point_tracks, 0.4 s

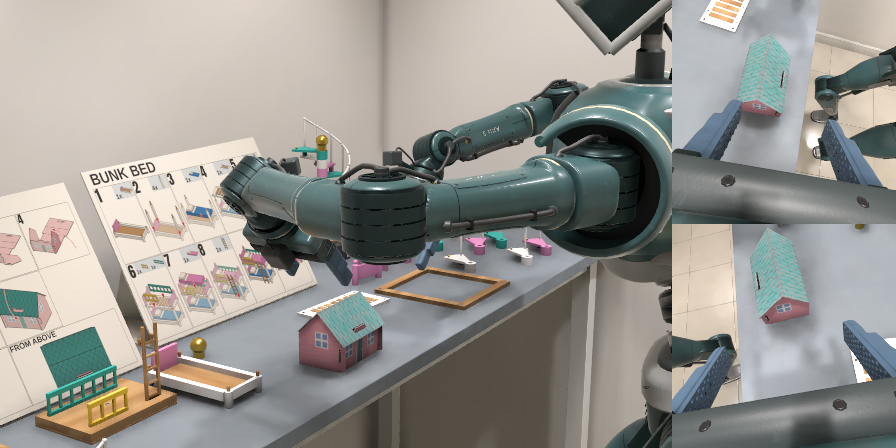R 85 50 1797, -39 83 -40, -84 -14 53, 110. L -26 65 1562, 39 54 75, 84 13 -53, 79. Base. Camera 1409, 0 -97 -24
0: (415.5, 192.9, 1.844)
1: (423.7, 260.7, 1.762)
2: (354.0, 247.9, 1.831)
10: (279.8, 223.1, 1.472)
11: (346.4, 275.2, 1.535)
12: (287.3, 264.3, 1.588)
base: (0.000, 0.000, 0.000)

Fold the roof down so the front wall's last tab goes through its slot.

0: (415.3, 192.3, 1.845)
1: (423.5, 259.9, 1.763)
2: (353.8, 247.3, 1.832)
10: (279.6, 222.9, 1.472)
11: (355.6, 276.9, 1.527)
12: (278.4, 262.5, 1.596)
